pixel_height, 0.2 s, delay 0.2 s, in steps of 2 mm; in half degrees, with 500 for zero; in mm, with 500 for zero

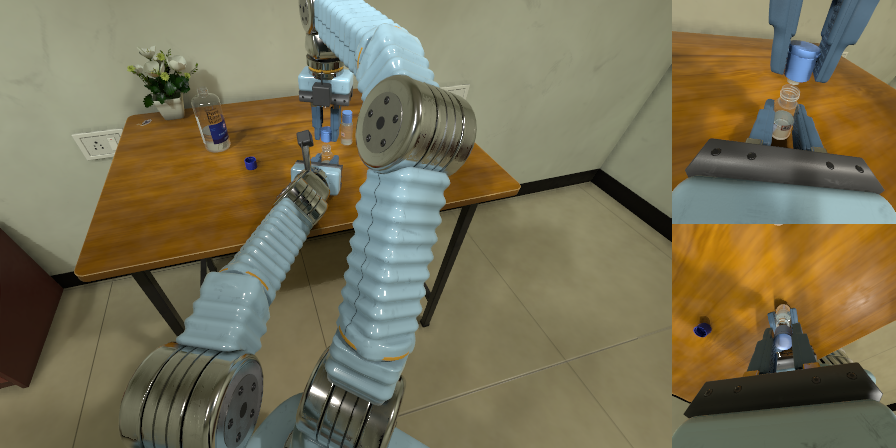R -19 353 620, -1 100 0, 98 1 -20, 25. L -21 427 622, 18 26 95, 98 0 -18, 28. Camera 1161, 0 71 71, 100 0 0

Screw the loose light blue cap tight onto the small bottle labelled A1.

R326135400500500500475 L326161367500500500472
